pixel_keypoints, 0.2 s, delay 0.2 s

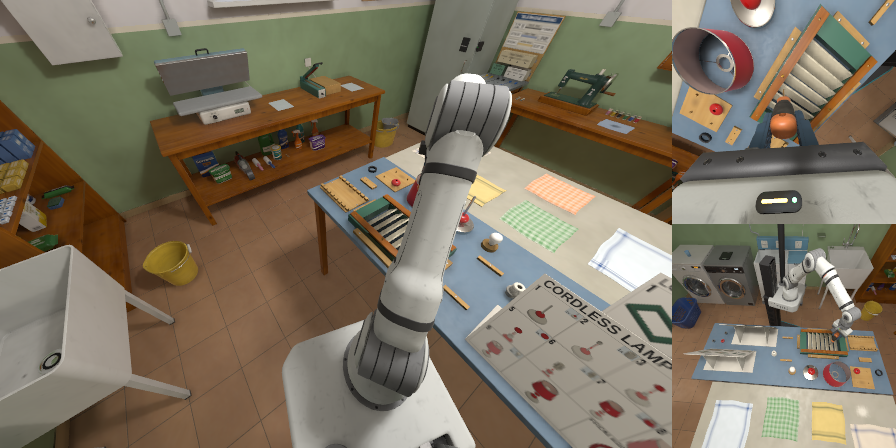R 322 -184 808, 0 66 75, -26 72 -64, 31. Base. Camera 772, 0 -66 -75

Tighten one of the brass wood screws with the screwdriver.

R607382500593425487596429513 B500500500
